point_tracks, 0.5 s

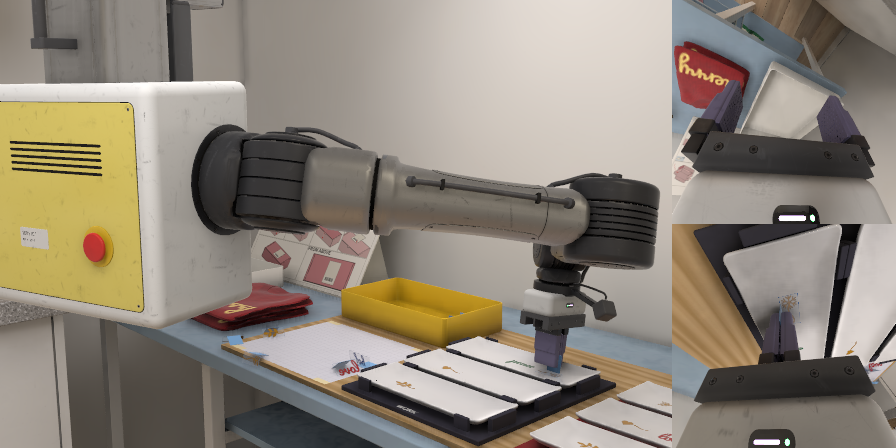R 328 205 1316, -9 99 8, -76 -2 -65, 0. L -440 -38 1665, 1 99 17, -85 -8 53, 94. Base. Camera 475, -1 -99 -17
0: (556.5, 279.2, 1.306)
1: (551.5, 355.5, 1.323)
2: (543.7, 356.6, 1.310)
10: (105.5, 141.7, 1.645)
11: (88.8, 201.4, 1.695)
12: (130.2, 205.3, 1.635)
base: (0.000, 0.000, 0.000)

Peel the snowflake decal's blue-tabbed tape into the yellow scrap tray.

0: (554.0, 268.8, 1.308)
1: (549.2, 345.1, 1.324)
2: (541.3, 346.1, 1.311)
10: (105.4, 141.9, 1.644)
11: (88.7, 201.6, 1.695)
12: (130.1, 205.5, 1.635)
